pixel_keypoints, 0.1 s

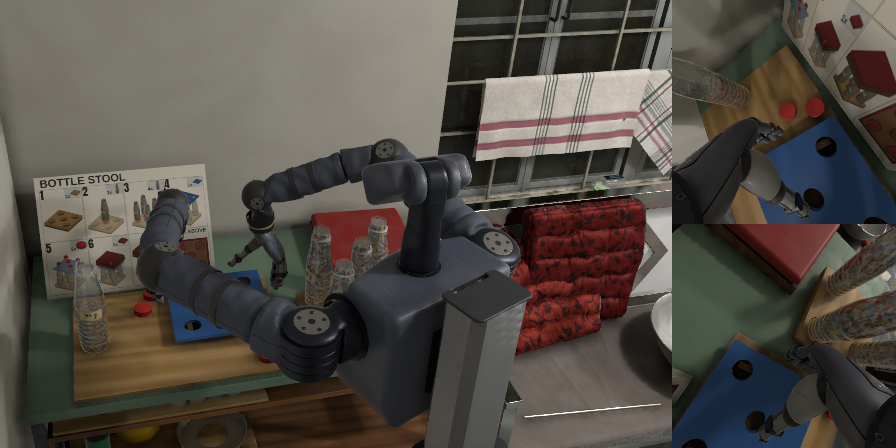R -201 115 1958, -54 76 36, 82 38 43, 96, tips 15 -12 123, 21 106 124, 4 106 125, -13 107 122, -28 104 102. L -373 135 1912, 42 66 62, 84 -55 2, 96, tips 15 12 123, 21 -106 124, 4 -106 125, -12 -107 121, -28 -105 102. Base. Camera 1255, 5 -85 -53

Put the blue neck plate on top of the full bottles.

R442517502t500500500r500500500 L316538502t500500500i500501500m500500500r500500500l500500500 B500500500
